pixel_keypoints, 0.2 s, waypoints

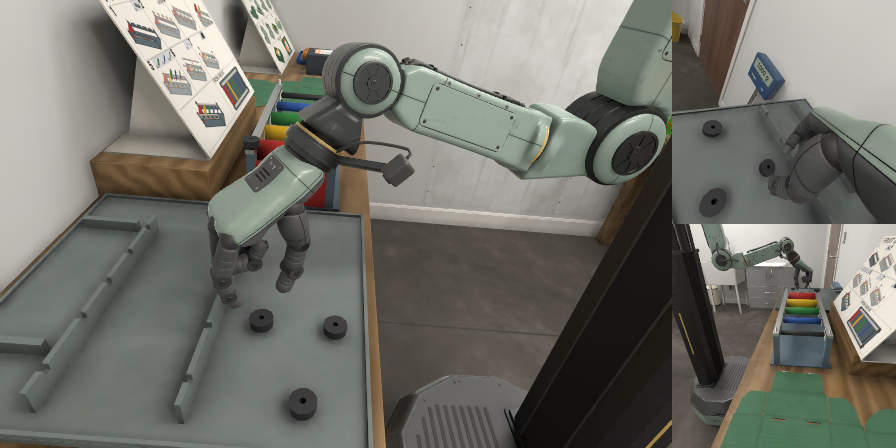R -90 76 490, -8 83 56, -87 22 -45, 24, tips 19 26 148, 20 86 150, 8 52 89, -13 48 79. Base. Camera 1268, 8 -83 -55

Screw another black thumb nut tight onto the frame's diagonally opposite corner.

R421505530441617525406634526t500500500i500500500m500499500r500500500 B501500500
